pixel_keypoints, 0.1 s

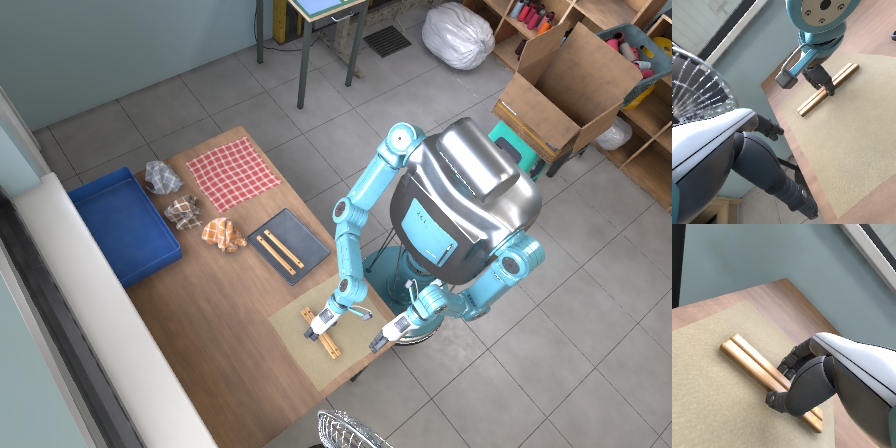R -49 345 1518, -13 48 87, -79 49 -38, 30, tips 15 25 124, 21 69 125, 4 70 125. L 159 346 1465, -14 48 87, 78 -49 39, 96, tips 15 12 123, 21 -106 124, 4 -106 125. Base. Camera 1505, 13 -48 -87

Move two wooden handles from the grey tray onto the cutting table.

R488642500492650502476667497t500491500i500509500m500507500 B500500500
